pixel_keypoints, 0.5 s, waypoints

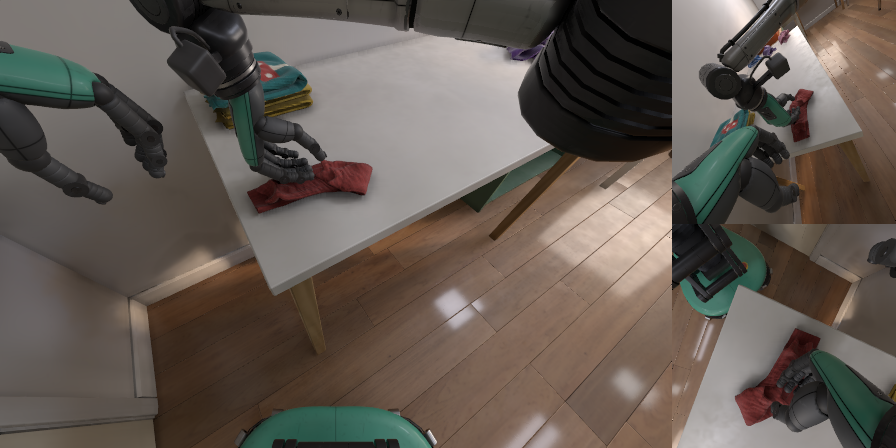R -38 -92 366, 78 18 60, -57 61 55, 21, tips 15 29 124, 21 64 125, 4 65 126, -13 65 122, -28 67 109. L -217 -48 247, 1 59 81, -67 60 -43, 37, tips 15 -21 125, 21 -72 125, 4 -73 125, -12 -73 122, -28 -75 109. Base. Head 0 32. Camera 1087, 0 -59 -80

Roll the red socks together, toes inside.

R381347458473390478460416470t500500500i500500500m500500500r500500500l500500500 L156214503248459479327402517t500511500i500488500m500488500r500488500l500488500 B500500500
